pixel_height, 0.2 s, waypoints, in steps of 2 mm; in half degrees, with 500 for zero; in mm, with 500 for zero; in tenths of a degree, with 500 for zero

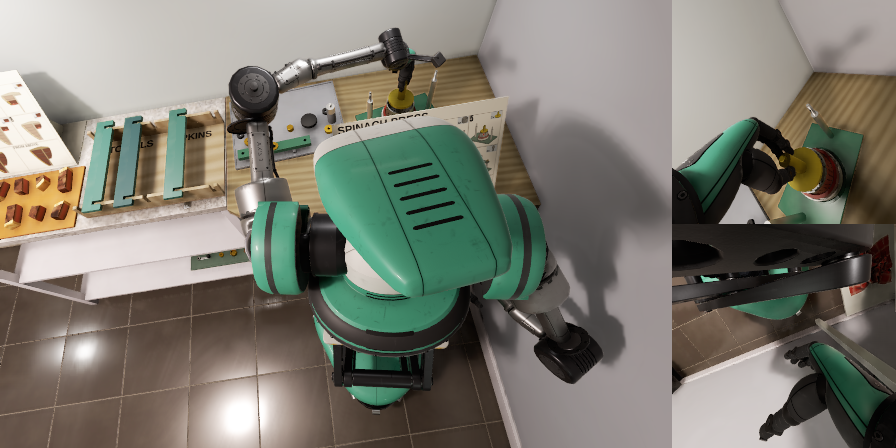R 307 1053 202, 56 45 -69, -21 89 41, 96, tips 15 -12 123, 21 106 124, 4 106 125, -13 107 122, -28 104 102. L 131 752 753, 0 100 -1, -32 -1 -95, 13, tips 15 -32 124, 24 -60 126, 6 -60 125, -10 -43 56, -22 -41 51. Base. Camera 1778, -7 91 40, 100 8 0

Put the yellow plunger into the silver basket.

R467298363 L402085509500500500488t504473489i497516494m499511495r500500500l501500500 B500500500
